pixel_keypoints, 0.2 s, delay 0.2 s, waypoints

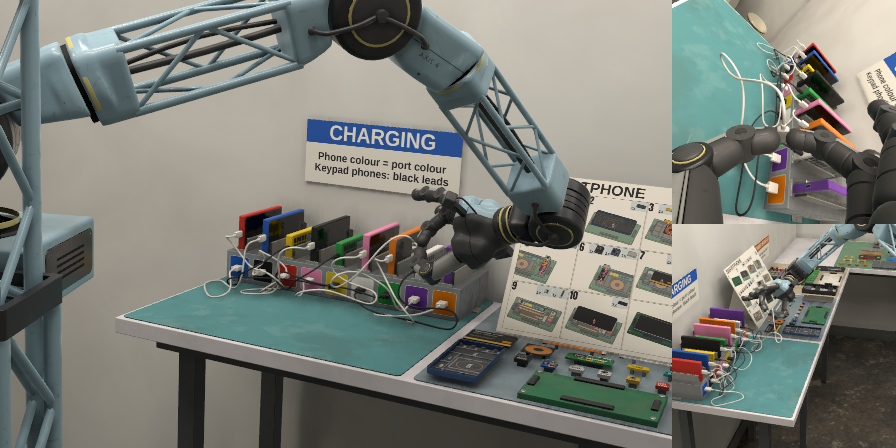R 138 40 1585, -70 20 68, 30 -78 54, 5, tips 0 -16 158, 30 95 176, 0 12 161, -30 103 173. Camera 495, 5 -98 -20

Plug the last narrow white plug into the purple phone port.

R646559512589557519591539511t500512492i500500500m500479487r500505497
